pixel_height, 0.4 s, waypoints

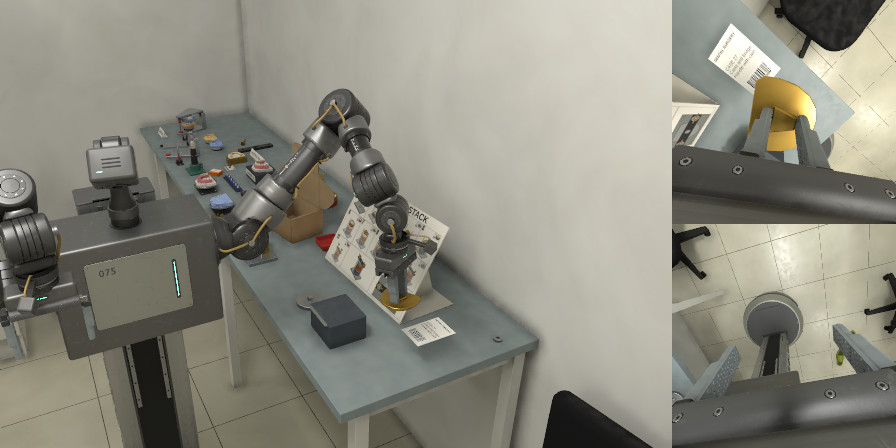R -504 689 876, 0 100 0, -90 0 -45, 110. L 143 822 1214, 10 99 -7, -58 0 -82, 29. Base. Camera 1039, 0 46 89, 100 1 0

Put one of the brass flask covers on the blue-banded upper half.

R054340350500500500500 L357304247499557501485 B500500500
